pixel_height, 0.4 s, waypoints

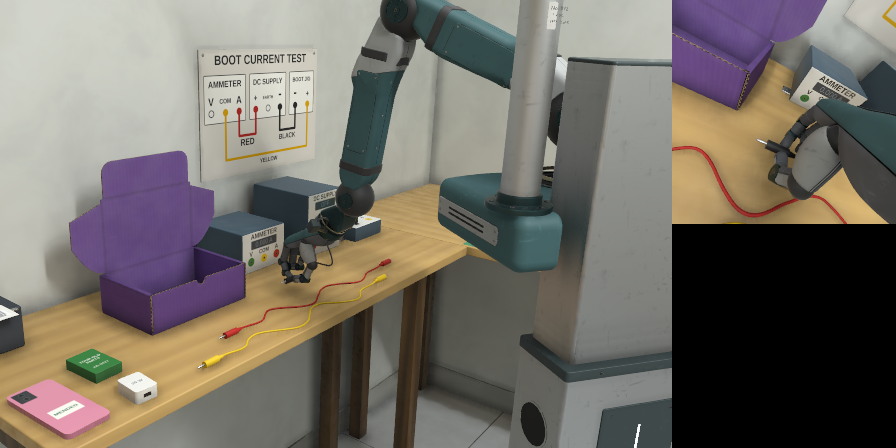R -72 518 1305, -16 98 -14, -66 0 75, 1, tips 18 34 106, 19 57 108, 7 44 67. Base. Camera 544, 1 28 96, 100 -3 0

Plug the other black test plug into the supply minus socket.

R296267052493512499499t500502499i500497499m500500500 B500500500
